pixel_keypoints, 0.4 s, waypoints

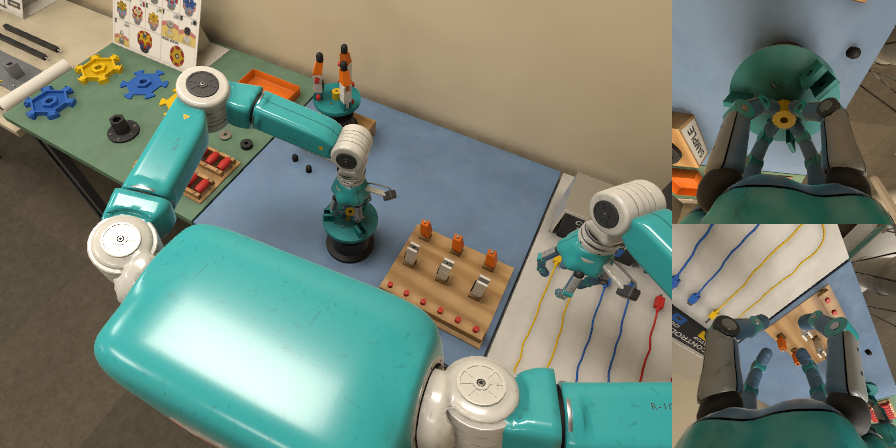R 416 98 781, 2 57 82, -91 -33 25, 46, tips 0 -30 123, 29 0 123, 0 29 123, -29 0 123. L 34 -27 997, 1 55 83, 39 76 -51, 17, tips 0 15 121, 15 0 121, 0 -15 121, -15 0 121. Base. Camera 932, -2 -57 -82

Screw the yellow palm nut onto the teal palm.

R756526500745589499704568501t500500500i500500500m500500500r500500500 L514432500511486504516476496t500482490i473501482m500525483r526501483 B500500500
